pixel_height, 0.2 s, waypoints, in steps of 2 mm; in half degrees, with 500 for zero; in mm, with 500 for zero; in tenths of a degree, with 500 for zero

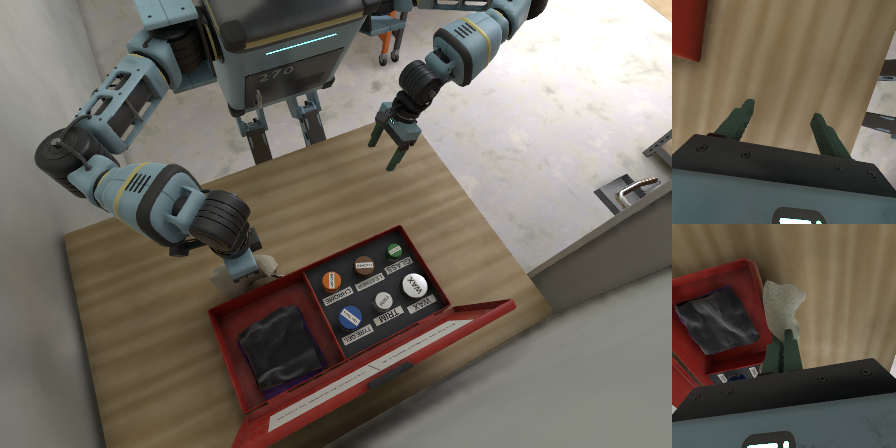R -152 710 263, -2 100 4, -44 -4 90, 3. L 154 770 591, -26 94 -22, -47 8 88, 80. Base. Camera 1690, 4 89 45, 100 -5 0

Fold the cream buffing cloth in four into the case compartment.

R247273488499500500497 L381153460 B500500500
